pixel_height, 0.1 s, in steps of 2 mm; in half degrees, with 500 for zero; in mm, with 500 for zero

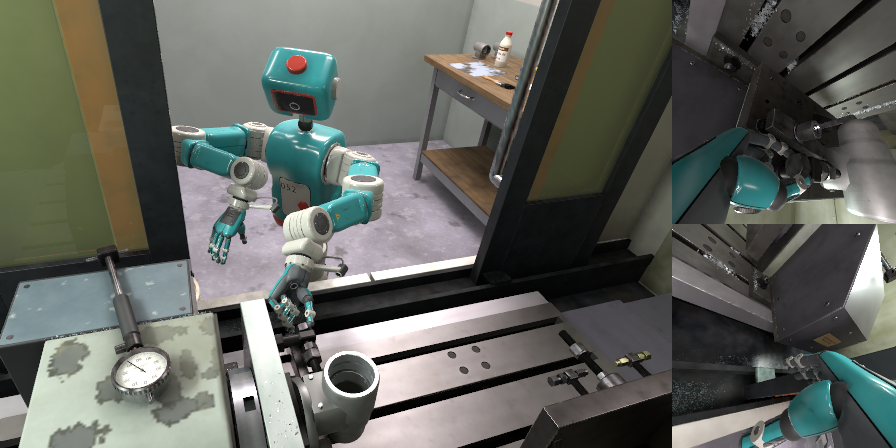R -171 589 735, 0 100 0, -45 0 -89, 63, tips 10 -8 81, 14 69 82, 3 70 83, -8 70 80, -19 69 68. L -13 477 433, 30 0 -95, 62 -76 19, 10, tips 13 -17 82, 13 -45 83, 4 -30 41, -7 -28 37, -14 -27 34. Camera 1568, 4 57 82, 100 -7 0

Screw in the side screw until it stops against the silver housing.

R232249490500500500500 L302326545500498499506t500506500i501496500m500500500r500500500l500500500
